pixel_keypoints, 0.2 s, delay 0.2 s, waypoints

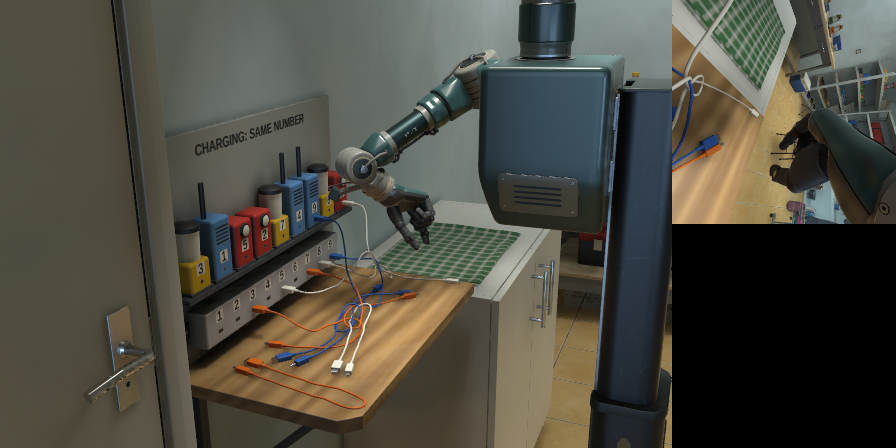R 179 36 1543, 43 90 -4, 62 -26 74, 13, tips 15 27 125, 15 66 126, 6 44 74, -10 40 66, -22 39 60. Base. Camera 625, -3 -96 -29

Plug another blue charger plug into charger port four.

R548470493579541506580534506t501500500i500500500m500500500r500500499l500500500 B500500501
